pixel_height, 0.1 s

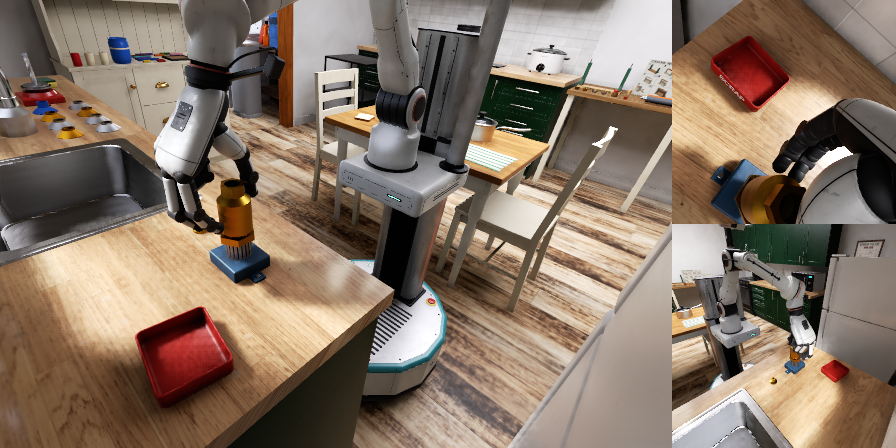R -162 313 518, 26 92 29, -59 39 -71, 69, tips 21 22 177, 34 111 178, 9 112 179, -14 57 94, -30 56 84. Base. Camera 449, 4 55 84, 100 -7 0

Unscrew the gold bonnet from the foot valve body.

R230203136501542501500t501500500i500500500m500500500r500500500l501500500 B500500500
